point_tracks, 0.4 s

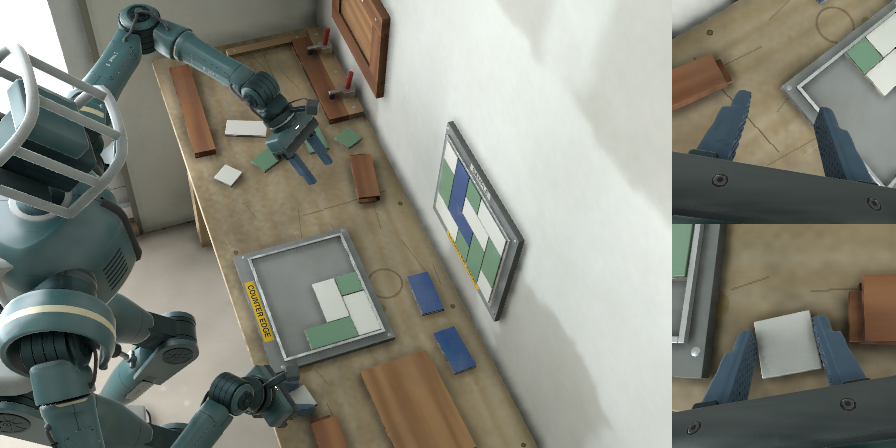R -69 331 1693, 53 19 82, 54 68 -50, 48. L -37 -116 1867, 55 73 40, -51 67 -54, 54. Base. Camera 1562, 2 -61 -79
0: (261.2, 394.4, 1.594)
1: (289.9, 382.7, 1.710)
2: (308.3, 410.3, 1.676)
10: (284.6, 123.6, 1.819)
11: (307.9, 179.4, 1.847)
12: (326.3, 156.9, 1.887)
base: (0.000, 0.000, 0.000)

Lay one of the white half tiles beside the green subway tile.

0: (257.2, 377.0, 1.587)
1: (289.3, 369.1, 1.699)
2: (304.2, 393.5, 1.669)
10: (284.4, 123.6, 1.819)
11: (307.8, 179.4, 1.847)
12: (326.2, 156.9, 1.886)
